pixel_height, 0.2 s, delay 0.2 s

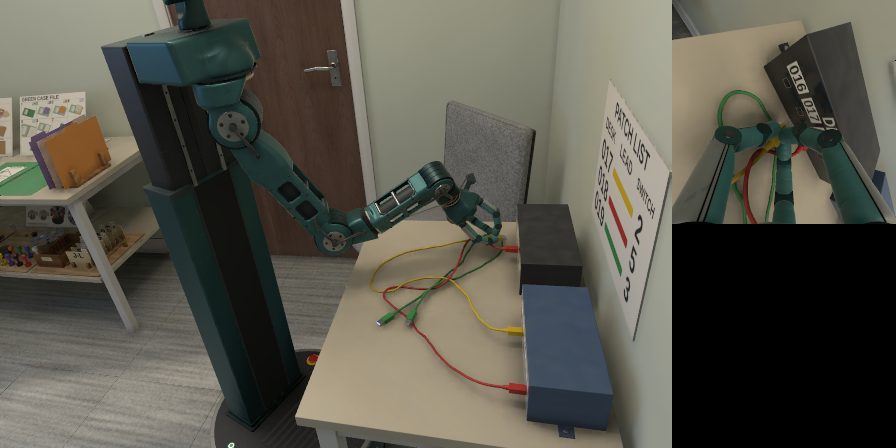R 300 693 1041, 70 71 -12, 20 -36 -91, 4, tips 0 -14 151, 1 1 145, -13 8 151. Base. Camera 744, -7 50 86, 99 14 0

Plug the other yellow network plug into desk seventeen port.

R499233048500500500496t500513494i495497497m518490489 B500500500
